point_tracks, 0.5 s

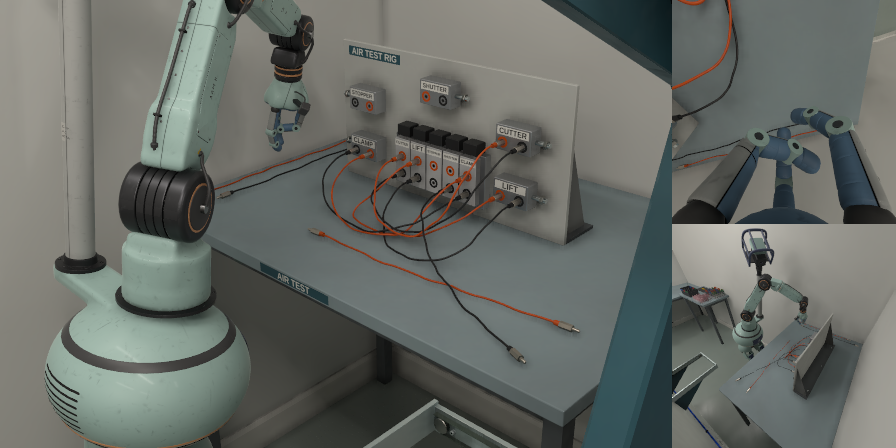R -116 -178 1843, -10 87 49, -99 -11 0, 26, tips 0 28 102, 15 9 146, -15 8 147. Base. Camera 778, -4 -90 -43
0: (286.0, 90.0, 1.784)
1: (292.5, 142.8, 1.843)
2: (271.8, 140.5, 1.843)
3: (0.000, 0.028, 0.102)
4: (0.015, 0.009, 0.146)
5: (-0.015, 0.008, 0.147)
base: (0.000, 0.000, 0.000)

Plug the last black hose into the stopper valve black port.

0: (262.8, 90.1, 1.824)
1: (271.5, 141.6, 1.882)
2: (251.7, 142.7, 1.868)
3: (0.000, 0.029, 0.102)
5: (-0.015, 0.009, 0.146)
